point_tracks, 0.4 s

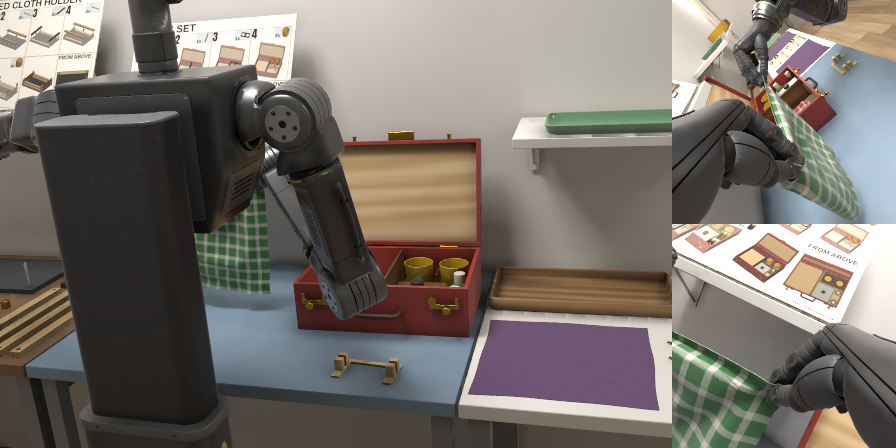R -163 -85 1582, -21 59 78, 9 -78 62, 0, tips 13 33 105, 20 39 104, 6 40 107, -8 36 47, -18 35 43. L -367 -87 1649, 22 94 25, -93 12 36, 0, tips 12 -34 105, 21 -38 104, 5 -42 107, -9 -36 47, -18 -35 43. Base. Camera 1468, -8 -95 -29
0: (266.4, 145.2, 1.489)
1: (257.7, 186.6, 1.576)
2: (259.1, 179.5, 1.589)
3: (0.013, 0.033, 0.105)
4: (0.020, 0.039, 0.104)
5: (0.006, 0.040, 0.107)
6: (-0.008, 0.036, 0.047)
7: (-0.018, 0.035, 0.043)
10: (154.5, 131.0, 1.620)
11: (165.6, 184.4, 1.653)
12: (173.2, 183.2, 1.646)
13: (0.012, -0.034, 0.105)
14: (0.021, -0.038, 0.104)
15: (0.005, -0.042, 0.107)
16: (-0.009, -0.036, 0.047)
17: (-0.018, -0.035, 0.043)
base: (0.000, 0.000, 0.000)

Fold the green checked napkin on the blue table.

0: (277.2, 143.8, 1.494)
1: (267.9, 185.1, 1.581)
2: (269.3, 178.1, 1.593)
3: (0.016, 0.058, 0.094)
4: (0.016, 0.029, 0.100)
5: (0.003, 0.027, 0.099)
7: (-0.018, 0.034, 0.043)
10: (164.5, 129.6, 1.625)
11: (175.3, 182.9, 1.658)
12: (183.0, 181.7, 1.651)
13: (0.015, -0.058, 0.094)
14: (0.017, -0.030, 0.100)
15: (0.004, -0.030, 0.100)
base: (-0.009, 0.014, 0.000)
